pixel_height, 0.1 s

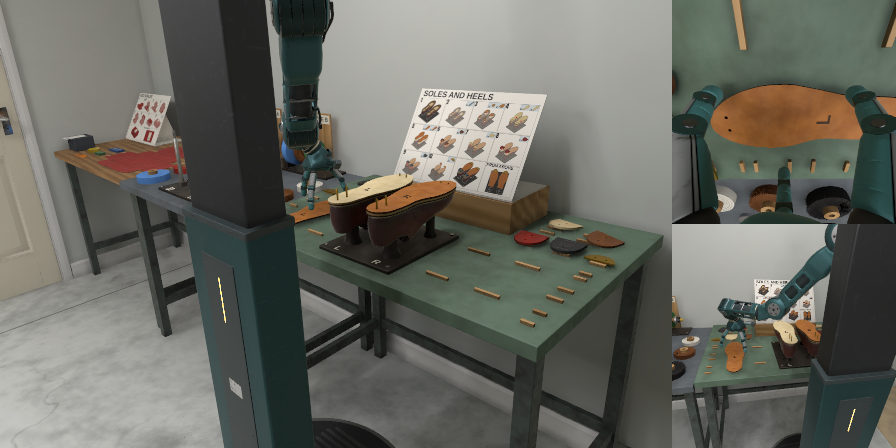R -78 497 1561, 0 100 0, -98 0 -21, 148, tips 0 -84 152, 73 42 152, -73 42 153. Base. Camera 553, -2 35 94, 100 6 0

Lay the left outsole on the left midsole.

R320202036499498500500t500500500i499500500m500500500 B500500500
